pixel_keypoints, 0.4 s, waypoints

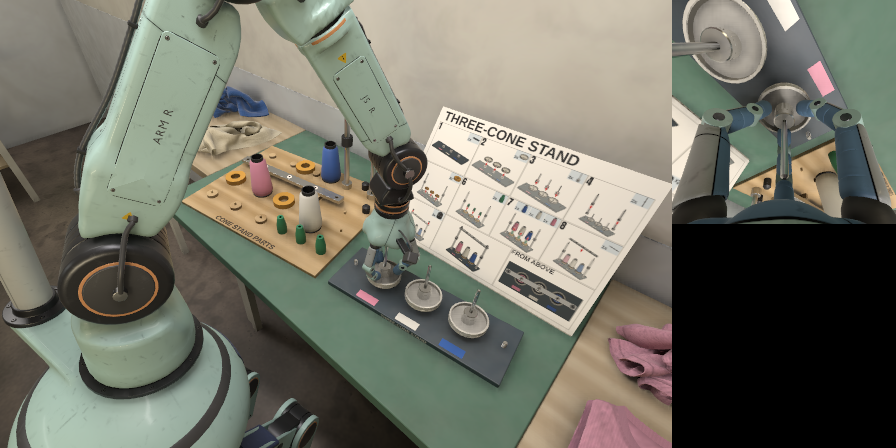R 98 85 752, 1 75 66, -97 -15 18, 33, tips 0 -25 146, 22 12 146, -21 13 147. Base. Camera 1397, -1 -75 -66

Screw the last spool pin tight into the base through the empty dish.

R552495500558565501537559499t500506500i495497500m506496500 B500500500
